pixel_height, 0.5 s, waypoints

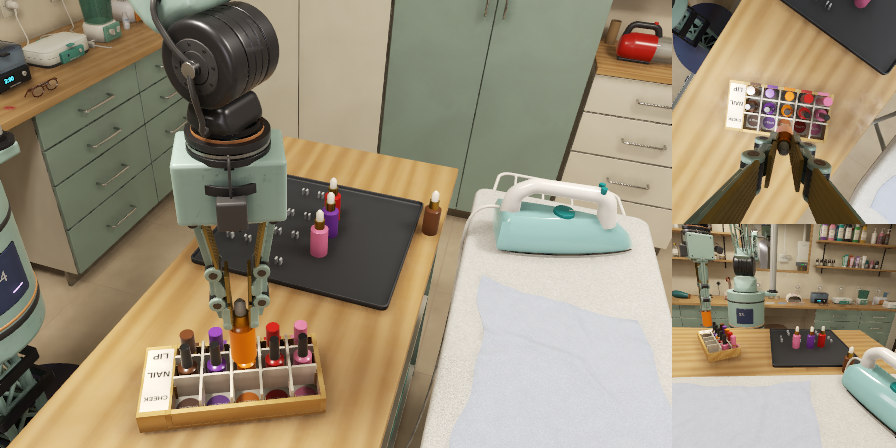R -104 522 532, -1 100 0, 99 1 16, 20. Camera 729, 2 58 81, 100 -4 0

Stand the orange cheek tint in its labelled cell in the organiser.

R242337151500500500494
